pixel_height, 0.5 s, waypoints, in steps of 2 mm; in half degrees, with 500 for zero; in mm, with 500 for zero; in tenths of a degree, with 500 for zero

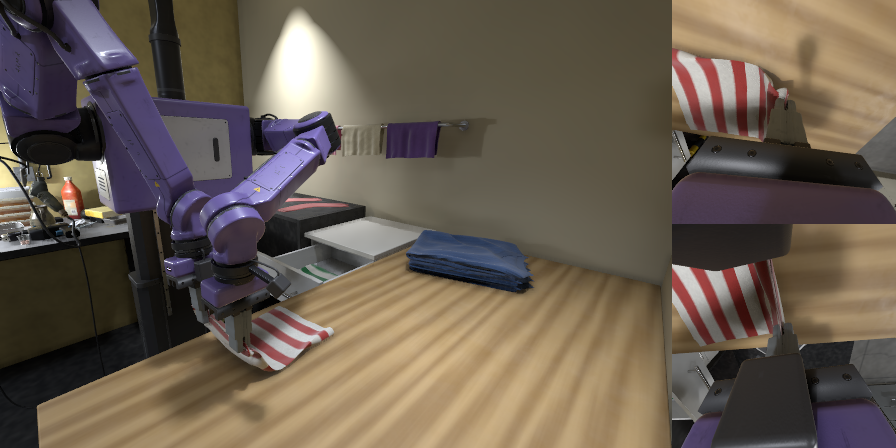R -251 323 523, 10 99 -8, -64 0 -77, 3. L -162 326 446, -4 100 3, -64 0 -77, 3. Base. Camera 1230, 0 26 97, 100 -1 0

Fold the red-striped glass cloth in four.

R239284470493500506497 L276304470494500506502 B500500500
